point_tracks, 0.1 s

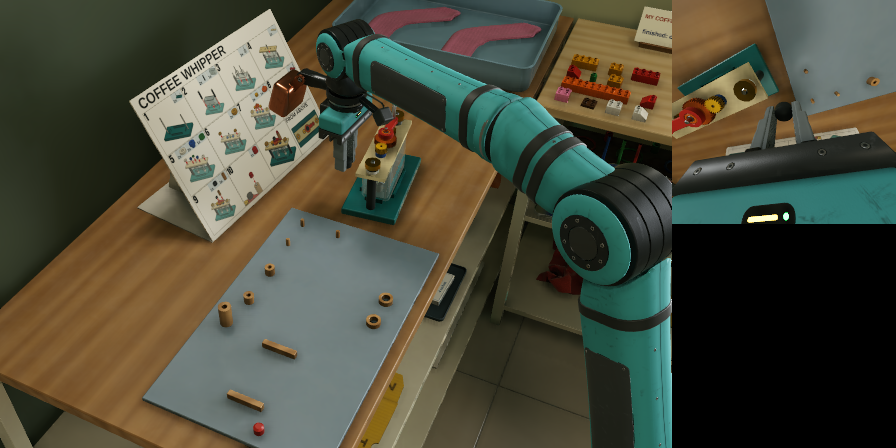R 17 -118 1379, -1 75 67, -50 57 -65, 23. Camera 980, 1 -75 -67
0: (345.3, 102.7, 1.299)
1: (349.8, 152.6, 1.393)
2: (338.3, 164.6, 1.365)

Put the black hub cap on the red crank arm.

0: (352.3, 92.0, 1.303)
1: (354.3, 146.0, 1.389)
2: (347.2, 150.7, 1.378)
